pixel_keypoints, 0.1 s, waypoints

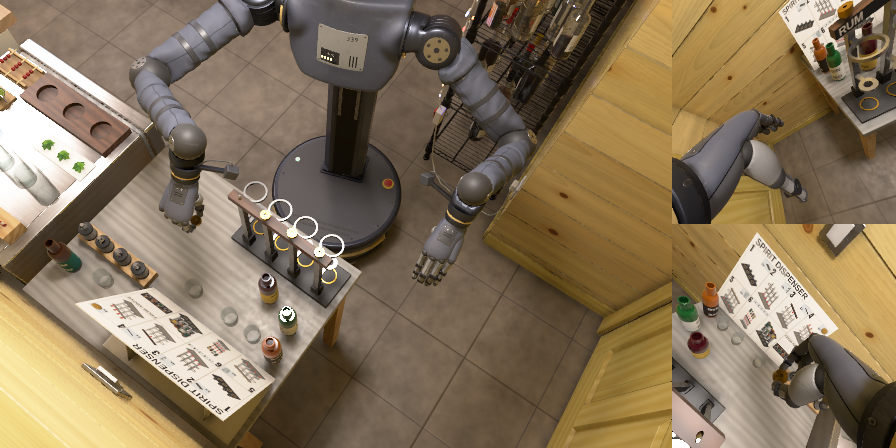R -321 -9 1262, 1 30 95, -38 88 -27, 9, tips 16 30 124, 15 63 125, 7 45 63, -10 43 56, -22 42 51. L 222 79 1320, -4 42 91, 52 -77 38, 96, tips 15 12 123, 21 -106 124, 4 -106 125, -13 -107 122, -28 -104 102. Base. Camera 1463, 4 -42 -91

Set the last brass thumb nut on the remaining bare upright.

R345466500362487499358499501t502520493i503480493m500499500r500500500l500500500 L602518500602519500580576500 B449500503
